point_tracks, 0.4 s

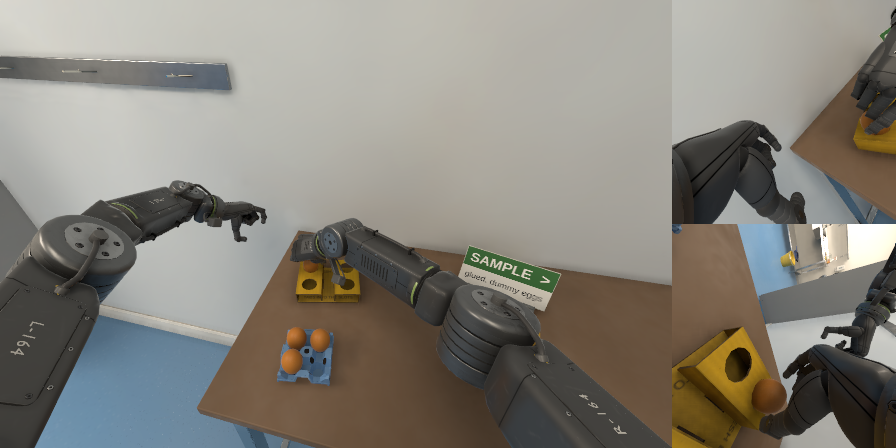R -68 94 736, 8 35 93, -99 -6 10, 36, tips 13 6 105, 12 72 105, 5 37 62, -8 34 55, -18 32 50. L -216 19 763, 28 73 63, -56 65 -51, 38, tips 12 -5 96, 13 -74 97, 5 -37 63, -8 -34 56, -18 -33 50. Base. Camera 570, 0 -81 -58
0: (299.6, 247.1, 0.624)
1: (319.3, 260.4, 0.733)
2: (297.9, 258.9, 0.739)
3: (0.013, 0.006, 0.105)
4: (0.012, 0.072, 0.105)
5: (0.005, 0.037, 0.062)
6: (-0.008, 0.034, 0.055)
7: (-0.018, 0.032, 0.050)
10: (231.1, 194.6, 0.687)
11: (246.0, 237.5, 0.748)
12: (261.4, 223.0, 0.777)
13: (0.012, -0.005, 0.096)
14: (0.013, -0.074, 0.097)
15: (0.005, -0.037, 0.063)
16: (-0.008, -0.034, 0.056)
17: (-0.018, -0.033, 0.050)
base: (0.000, 0.000, 0.000)

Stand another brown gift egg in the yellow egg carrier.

0: (293.6, 244.7, 0.545)
1: (316.3, 259.8, 0.655)
2: (292.3, 258.3, 0.660)
6: (-0.008, 0.034, 0.056)
7: (-0.018, 0.032, 0.049)
10: (231.2, 194.5, 0.687)
11: (246.1, 237.5, 0.748)
12: (261.5, 222.9, 0.777)
15: (0.006, -0.037, 0.063)
16: (-0.008, -0.033, 0.055)
17: (-0.018, -0.033, 0.051)
